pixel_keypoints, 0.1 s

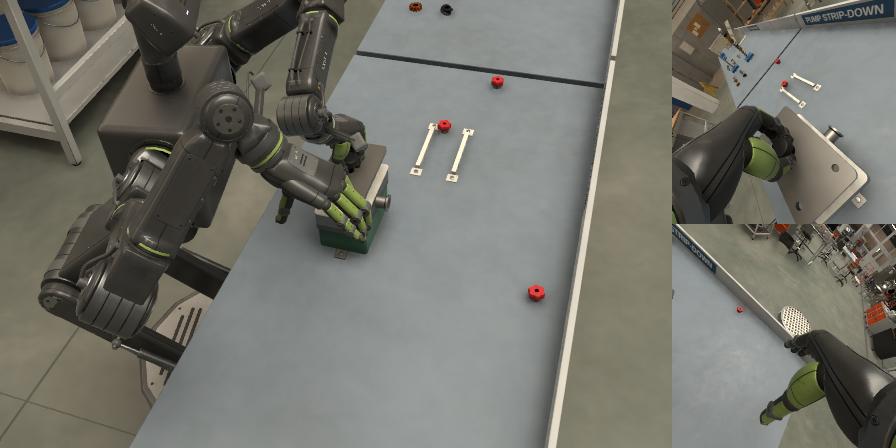R -20 -6 1038, 6 69 72, 98 7 -16, 96, tips 15 -12 123, 21 106 124, 4 106 125, -13 107 122, -28 104 102. L 25 -113 1405, 6 65 76, -57 64 -51, 13, tips 16 -32 124, 24 -61 125, 5 -59 125, -9 -40 60, -20 -34 60. Base. Camera 1092, -7 -69 -72

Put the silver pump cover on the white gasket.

R477395500444487500525495500 L510345498510420501516411496t502479492i498512496m500509496r500500500l501500500 B500500500
